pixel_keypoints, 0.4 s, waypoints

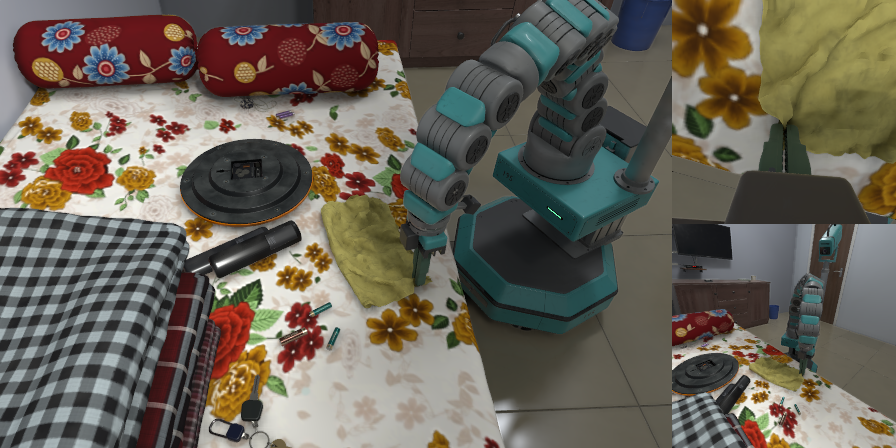R 153 97 965, 1 71 70, -29 -67 68, 2. Camera 771, -1 -71 -70

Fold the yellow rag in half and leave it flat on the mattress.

R588509500586588494577565506
